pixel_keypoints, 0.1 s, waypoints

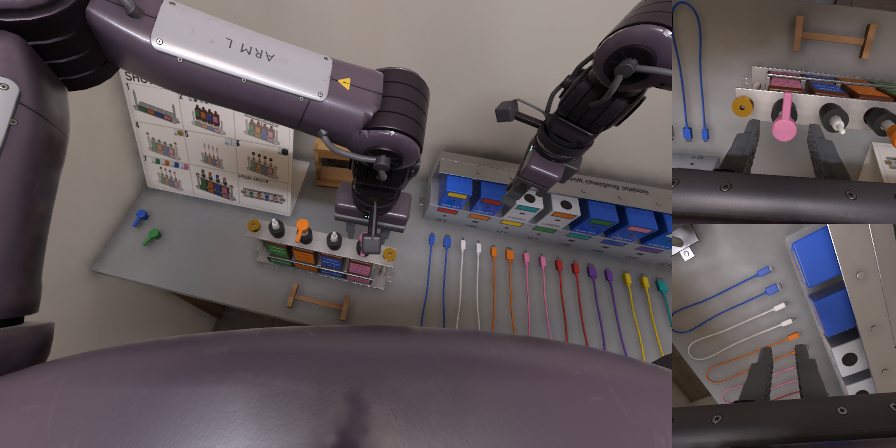R 327 -57 547, 0 48 88, 54 -74 41, 22. L 57 20 544, 0 48 88, -98 -19 11, 46. Base. Camera 679, 0 -48 -88

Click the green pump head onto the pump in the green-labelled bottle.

R715385498670465499677442499 L461428466451484473486495473 B501501500
